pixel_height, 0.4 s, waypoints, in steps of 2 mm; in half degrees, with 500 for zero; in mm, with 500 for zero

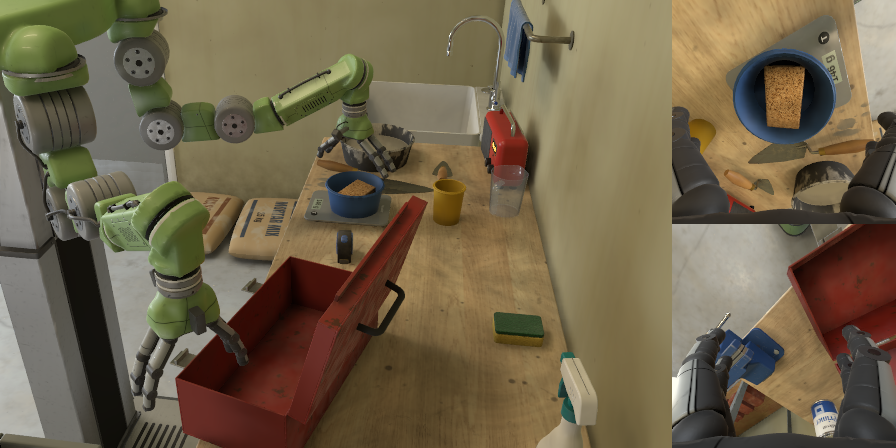R -202 662 728, 0 100 0, 79 0 61, 126, tips 18 -74 147, 18 74 147, -18 74 147, -18 -74 147. L 56 733 1582, 4 100 5, -81 0 59, 126, tips 19 100 127, 18 -102 129, -18 -101 129, -18 102 129. Camera 1770, 0 50 87, 100 -1 0

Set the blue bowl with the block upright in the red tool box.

R191371554 L354174506t500495504i500508505m500506504r500489507
